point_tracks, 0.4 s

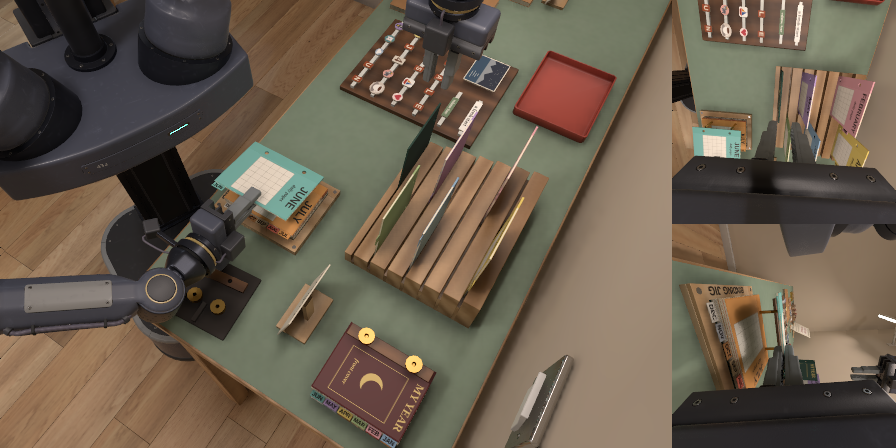R -139 -44 898, 53 -66 53, 6 -59 -80, 2. L 147 -214 775, 1 49 87, 85 46 -27, 18. Base. Camera 1654, -1 -49 -87
0: (204.4, 245.8, 0.834)
1: (252.0, 200.4, 0.907)
2: (251.2, 192.0, 0.889)
10: (452.9, 3.7, 0.671)
11: (449.7, 79.3, 0.770)
12: (425.9, 69.1, 0.780)
base: (0.000, 0.000, 0.000)

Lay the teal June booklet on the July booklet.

0: (209.9, 244.1, 0.844)
1: (256.5, 198.9, 0.916)
2: (255.9, 191.4, 0.900)
10: (484.4, 54.5, 0.713)
11: (474.7, 118.9, 0.814)
12: (452.1, 108.1, 0.823)
